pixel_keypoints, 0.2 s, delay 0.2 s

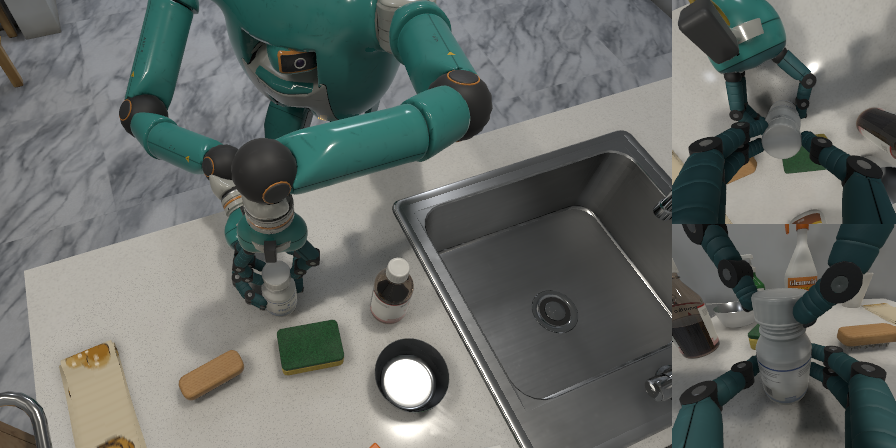R -90 107 842, 42 87 -24, -90 36 -26, 44, tips 0 -30 145, 12 31 146, -12 31 146. L -86 69 783, -3 54 84, 100 1 3, 34, tips 0 25 145, 12 -25 146, -12 -27 146. Camera 809, 3 -53 -84

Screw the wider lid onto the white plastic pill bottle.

R414500500457590498428608502t500523493i500480495m500480495 L435505503454570502428569503t500478492i500517495m500519494
